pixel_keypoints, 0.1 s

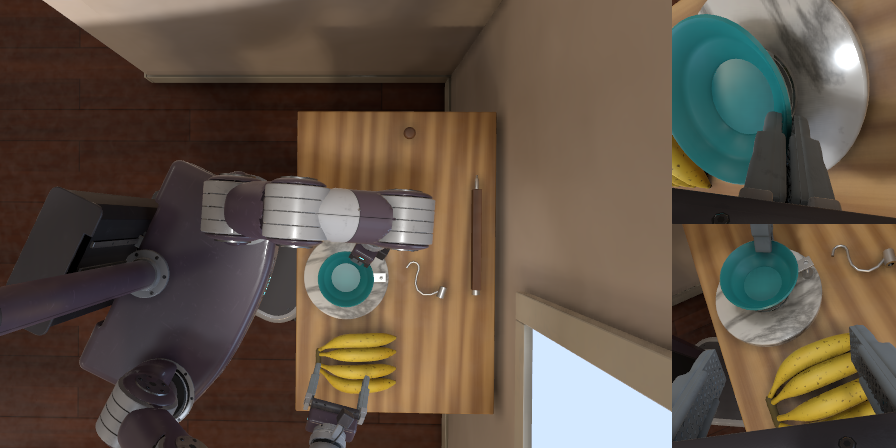R 10 322 1142, 18 -67 72, 97 25 -1, 94. L 54 78 1293, -21 39 90, 46 -77 44, 7. Base. Camera 2172, -3 1 -100

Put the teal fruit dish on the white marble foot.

R493807500 L535520502524543500520553503 B500500500
